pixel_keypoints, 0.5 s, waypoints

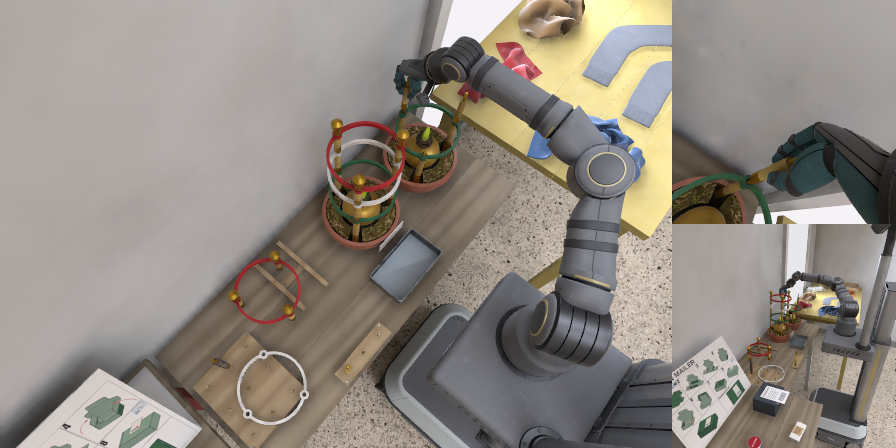R 162 -303 1048, 2 37 93, -62 -73 31, 9, tips 12 28 104, 20 50 105, 5 49 106. Base. Camera 1106, -2 -39 -92

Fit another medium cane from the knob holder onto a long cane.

R575257519570314519565306516t499506498i500498499m500495498 B500500500
